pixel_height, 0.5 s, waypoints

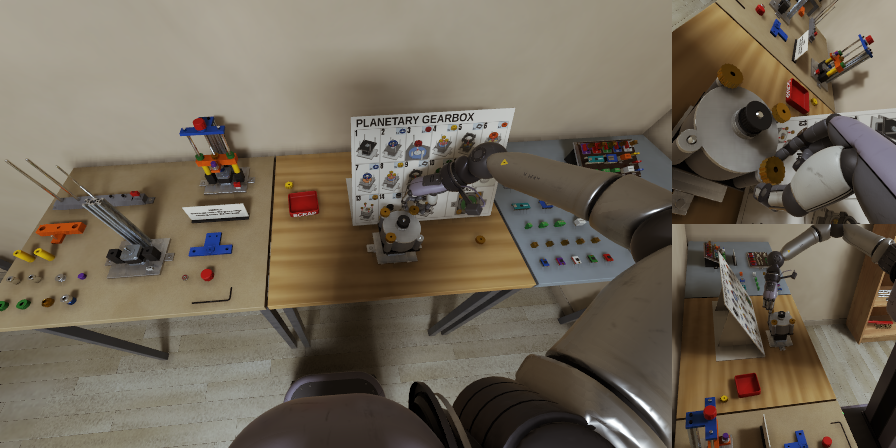R 198 542 405, 1 100 0, -96 1 29, 18, tips 12 18 105, 13 60 105, 6 37 62, -8 34 55. Base. Camera 670, 0 83 55, 100 0 0

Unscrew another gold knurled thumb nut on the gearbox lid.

R413208127500506501495t500506500i500495500m500500499r500500500 B500500500
